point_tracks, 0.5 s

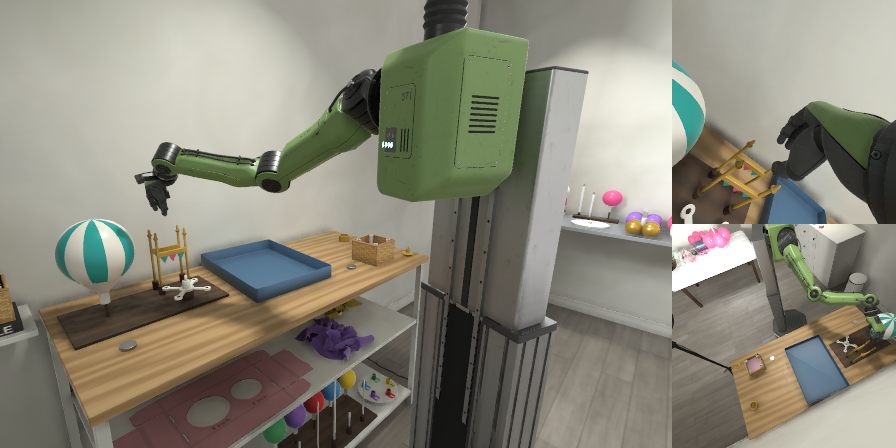R -543 -47 1082, -6 84 53, -72 -41 56, 28, tips 15 25 124, 24 68 125, 6 68 125, -10 40 67. Base. Camera 521, 1 -97 -25
0: (151.3, 172.3, 1.017)
1: (163.3, 210.9, 1.068)
2: (156.6, 205.0, 1.095)
3: (0.015, 0.025, 0.124)
4: (0.024, 0.068, 0.125)
5: (0.006, 0.068, 0.125)
6: (-0.010, 0.040, 0.067)
base: (0.000, 0.000, 0.000)

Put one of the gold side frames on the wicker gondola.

0: (153.0, 188.4, 1.029)
1: (164.7, 225.9, 1.080)
2: (158.1, 219.6, 1.107)
3: (0.015, 0.026, 0.124)
4: (0.023, 0.068, 0.125)
6: (-0.010, 0.041, 0.066)
